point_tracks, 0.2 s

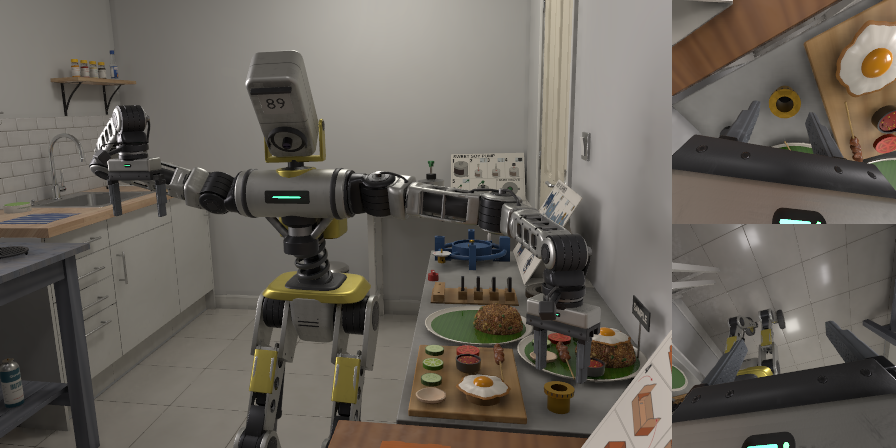R -454 -30 1337, 4 98 19, -95 -2 31, 110. L 392 252 1011, 4 98 19, -64 -12 76, 64. Base. Camera 534, -4 -98 -19
0: (132.9, 157.7, 1.314)
1: (162.8, 210.2, 1.318)
2: (115.0, 209.5, 1.357)
10: (561.9, 301.8, 0.988)
11: (537.8, 360.2, 1.044)
12: (583.0, 375.2, 0.979)
base: (0.000, 0.000, 0.000)

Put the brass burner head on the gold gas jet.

10: (561.1, 309.3, 0.990)
11: (535.2, 366.5, 1.048)
12: (584.5, 383.3, 0.978)
